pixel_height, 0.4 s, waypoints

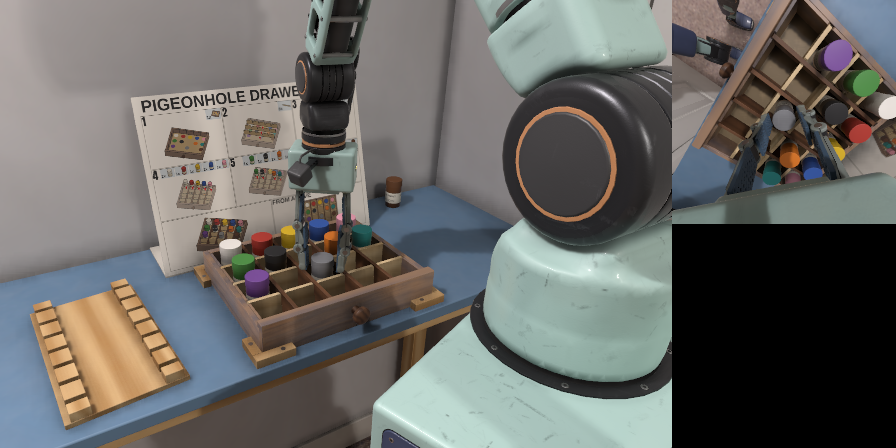R -13 416 730, 0 100 -1, -99 0 12, 46. Camera 489, 1 44 90, 100 -2 0

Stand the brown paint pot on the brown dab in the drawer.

R322250082500500500499
